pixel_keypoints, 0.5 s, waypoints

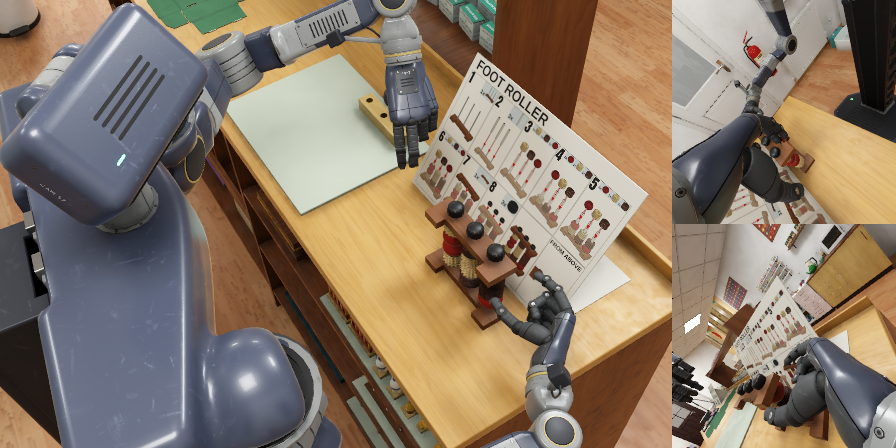R 289 106 1129, -51 -64 58, 85 -45 26, 48, tips 15 4 124, 15 89 125, 6 44 74, -10 40 66, -22 39 59. L 111 -135 1202, 10 62 78, -12 -77 63, 70, tips 15 -4 124, 23 -89 125, 6 -90 125, -10 -40 66, -22 -39 60. Base. Camera 1972, -10 -62 -78

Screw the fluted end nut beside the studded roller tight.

R775724436696651439734615441t500500500i500501500m500500500r500500499l500500500 L563297500560353499570406501t500500500i500500500m500500500r500500500l500500500
